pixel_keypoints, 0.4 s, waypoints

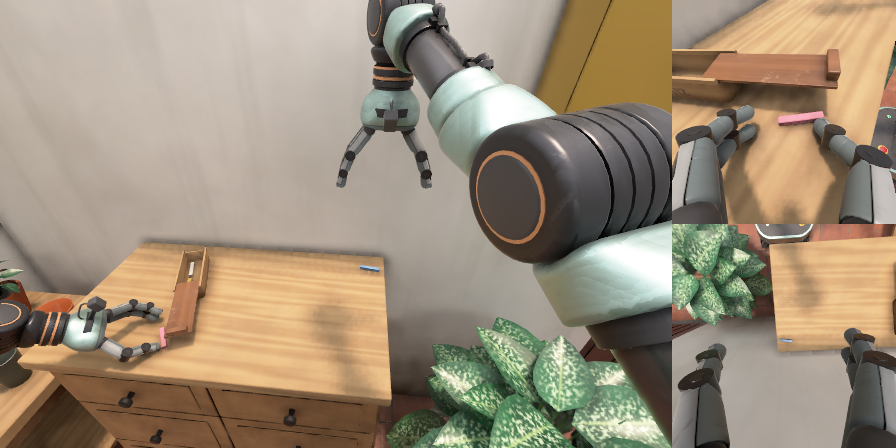R 84 -81 516, 0 83 55, -100 -5 8, 126, tips 0 -75 146, 12 74 147, -12 74 147. L -408 235 648, 71 25 66, 41 62 -67, 66, tips 0 42 146, 12 -40 147, -12 -40 147. Camera 575, 0 -83 -55

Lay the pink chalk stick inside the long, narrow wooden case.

R553324501 L243656467314686467315630476t500500500i500500500m500500500
